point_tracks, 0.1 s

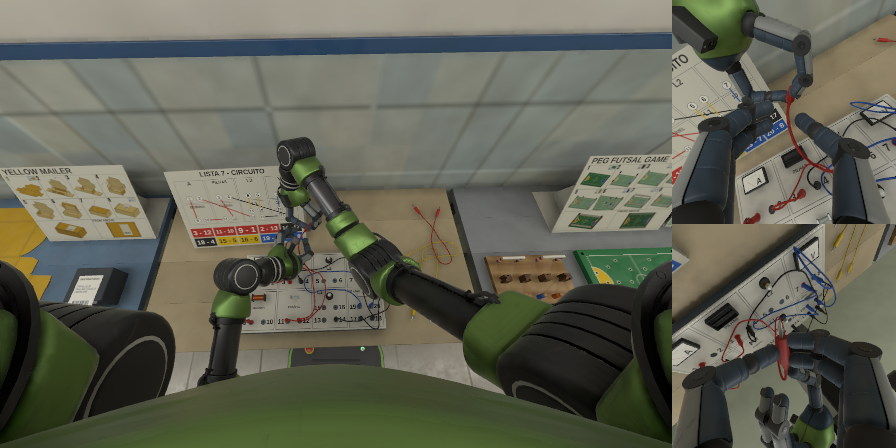R -80 15 780, 35 84 42, 83 -7 -55, 7, tips 0 -13 128, 12 11 130, -12 11 130. L -107 40 739, 17 -47 87, 84 53 12, 23, tips 0 21 145, 12 -20 147, -12 -19 147. Base. Head 0 62. Camera 905, 0 -47 -88
0: (291.9, 192.8, 0.730)
1: (305.2, 228.2, 0.788)
2: (312.1, 227.7, 0.773)
3: (0.000, -0.013, 0.128)
4: (0.012, 0.011, 0.130)
5: (-0.012, 0.011, 0.130)
10: (283.0, 262.3, 0.635)
11: (303.9, 241.0, 0.741)
12: (291.0, 233.1, 0.736)
13: (0.000, 0.021, 0.145)
14: (0.012, -0.020, 0.147)
15: (-0.012, -0.019, 0.147)
base: (0.000, 0.000, 0.000)
head: (0.000, 1.082)

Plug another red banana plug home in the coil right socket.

0: (291.9, 192.8, 0.730)
1: (306.1, 228.2, 0.786)
2: (311.2, 227.8, 0.775)
3: (0.000, -0.009, 0.126)
4: (0.012, 0.008, 0.129)
5: (-0.012, 0.008, 0.128)
10: (283.0, 262.6, 0.638)
11: (303.9, 241.4, 0.745)
12: (291.0, 233.5, 0.740)
